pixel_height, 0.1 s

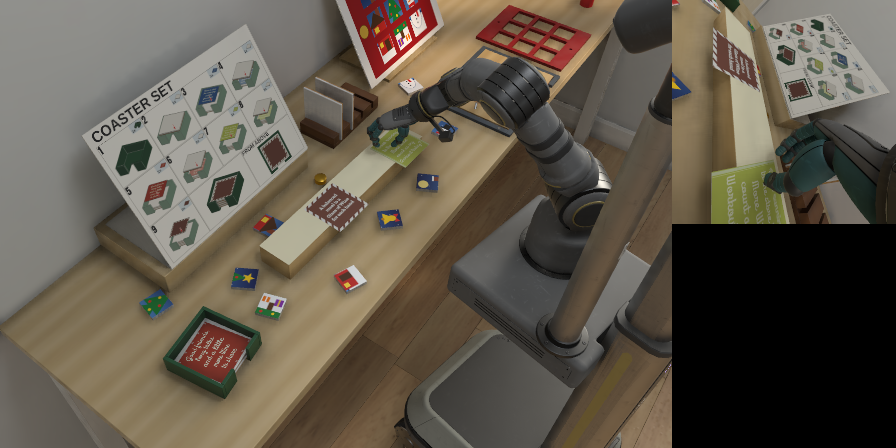R 109 1011 1098, -15 97 21, -99 -14 -3, 25, tips 13 20 105, 18 58 105, 4 58 105. Base. Camera 1094, 0 76 65, 100 0 0

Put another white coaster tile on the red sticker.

R385141084500500500501t500499500i500500500m500500500 B519468501
